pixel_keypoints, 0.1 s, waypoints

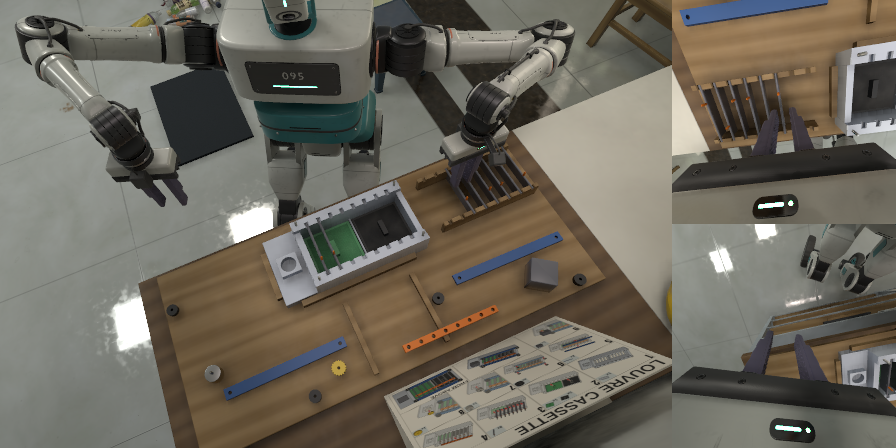R -375 -56 1013, 7 44 90, 100 -6 -5, 40. L 294 -107 1038, 7 44 90, -92 38 -12, 21. Base. Camera 1006, -7 -44 -89

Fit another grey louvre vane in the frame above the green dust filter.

R313419500324464500349461500 L635388512616438510632429510 B500500500
